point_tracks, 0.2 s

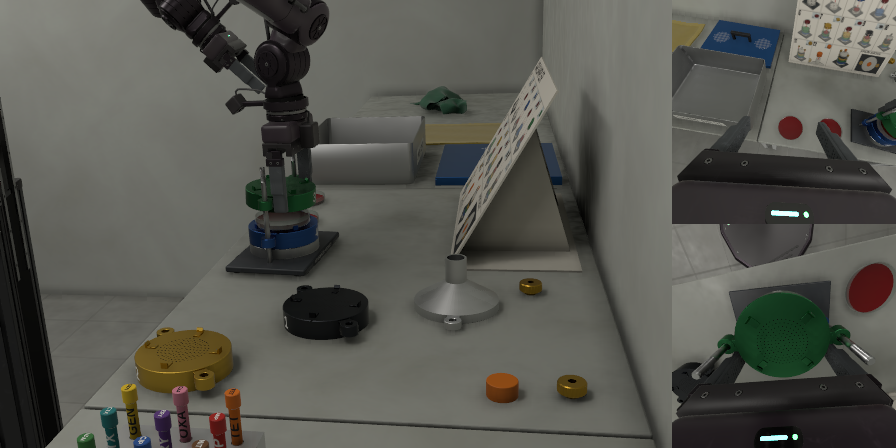R -67 -47 1283, 7 95 30, 29 -30 91, 108. L -144 -277 1589, 74 66 13, -9 30 -95, 95. Base. Camera 438, -5 -95 -30
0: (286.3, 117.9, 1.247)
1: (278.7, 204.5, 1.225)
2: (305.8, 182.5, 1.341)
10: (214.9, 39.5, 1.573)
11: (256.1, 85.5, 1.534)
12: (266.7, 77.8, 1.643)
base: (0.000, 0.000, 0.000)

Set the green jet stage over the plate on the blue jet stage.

0: (287.1, 131.1, 1.254)
1: (281.1, 216.2, 1.237)
2: (305.2, 195.4, 1.342)
10: (214.8, 39.5, 1.573)
11: (256.0, 85.5, 1.534)
12: (266.6, 77.6, 1.644)
